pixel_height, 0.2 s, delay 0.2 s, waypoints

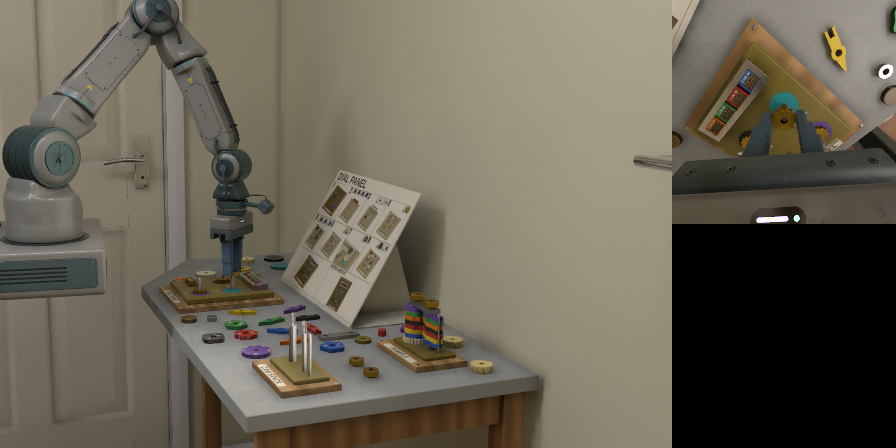R -219 438 1884, 0 100 0, -37 0 -93, 28. Base. Camera 513, 0 18 98, 100 -1 0

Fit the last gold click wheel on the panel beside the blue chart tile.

R231279048500501500472 B500500500
